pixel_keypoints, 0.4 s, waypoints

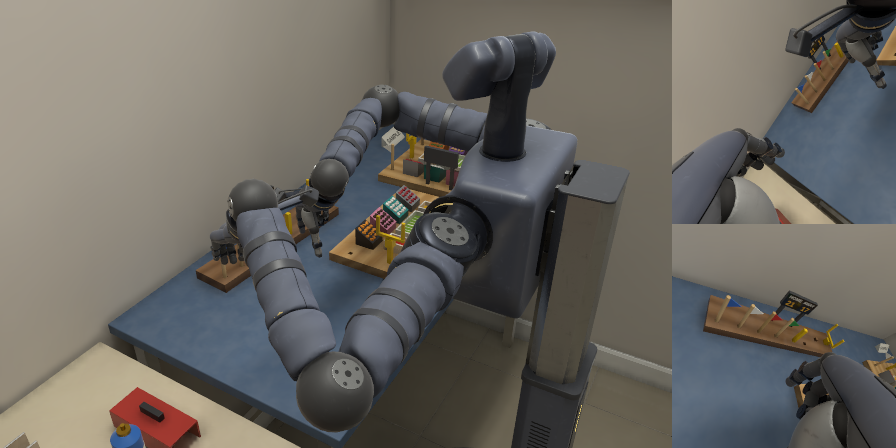R -57 34 1385, 4 86 51, -38 -46 80, 62, tips 15 -6 125, 15 99 125, 7 43 74, -10 40 66, -22 39 59. L -153 84 1117, 3 85 53, 48 45 -76, 96, tips 15 9 124, 21 -103 125, 4 -103 125, -12 -104 122, -27 -99 105. Base. Camera 976, -3 -85 -53

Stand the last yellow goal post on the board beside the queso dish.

R468437509477520512466497505t500510500i500490500m500500499r500500500l500500500 L406482499t500500500i500500500m500500500r500500500l500497498
